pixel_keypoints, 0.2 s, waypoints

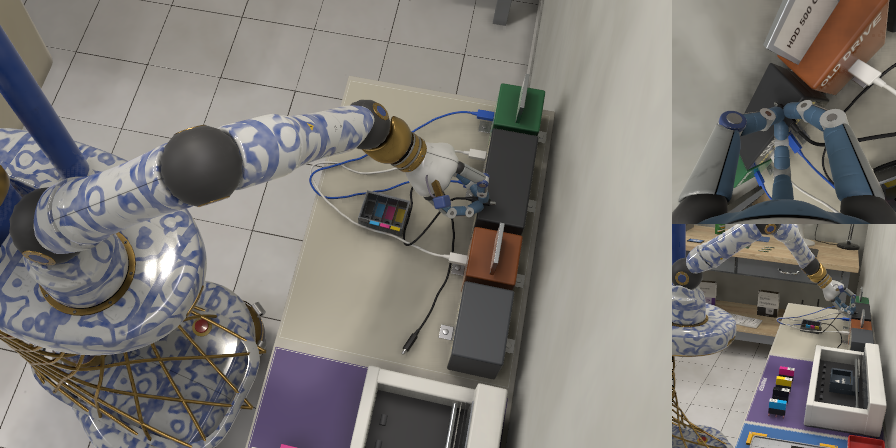R 234 -42 1337, 76 42 50, -62 22 76, 4, tips 0 -8 143, 11 2 144, -11 3 144. Base. Camera 1303, -4 -43 -90

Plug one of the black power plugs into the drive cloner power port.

R591411498646460502632465504t500500500i501502500m499502500
